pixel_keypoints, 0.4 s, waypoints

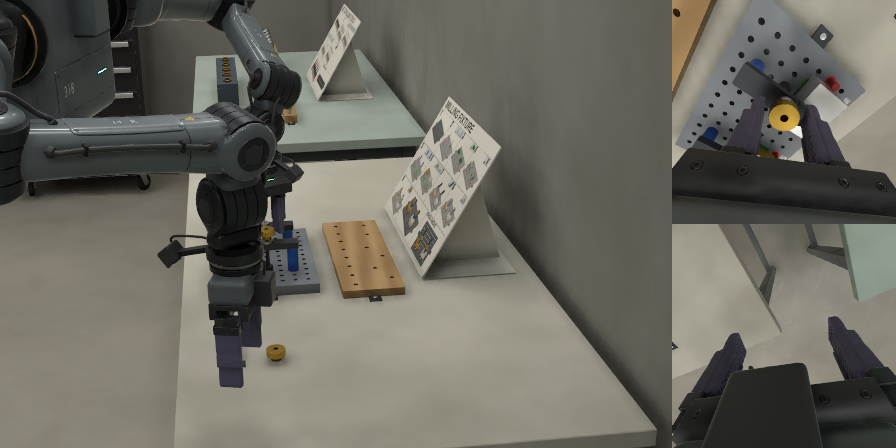R -120 168 1238, 2 93 35, -14 35 -92, 94. L -135 10 1907, 2 94 35, -82 22 -53, 42. Base. Camera 793, -2 -93 -35

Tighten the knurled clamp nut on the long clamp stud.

R400566500 L427419500429515494432498507 B500500500
